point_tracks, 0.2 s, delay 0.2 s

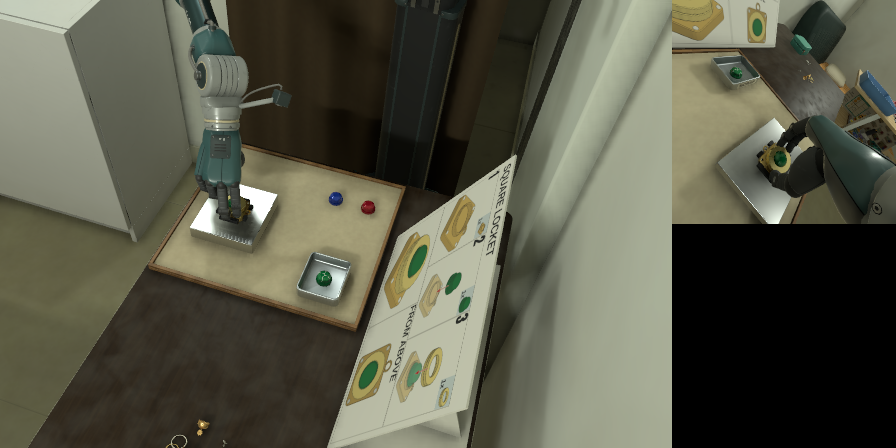R -185 -42 1125, -5 64 77, 0 77 -64, 35, tips 15 22 124, 24 72 126, 6 72 125, -10 43 56, -22 42 51. Base. Camera 901, 4 -64 -77
0: (226.6, 151.6, 1.032)
1: (234.0, 188.8, 1.142)
2: (230.8, 211.4, 1.107)
3: (0.015, 0.022, 0.124)
4: (0.024, 0.072, 0.126)
5: (0.006, 0.072, 0.125)
6: (-0.010, 0.043, 0.056)
7: (-0.022, 0.042, 0.051)
base: (0.000, 0.000, 0.000)

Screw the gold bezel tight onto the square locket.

0: (227.3, 151.4, 1.033)
1: (241.6, 194.0, 1.135)
2: (224.0, 205.1, 1.116)
3: (0.017, 0.036, 0.121)
4: (0.022, 0.062, 0.124)
5: (0.006, 0.064, 0.123)
7: (-0.021, 0.042, 0.051)
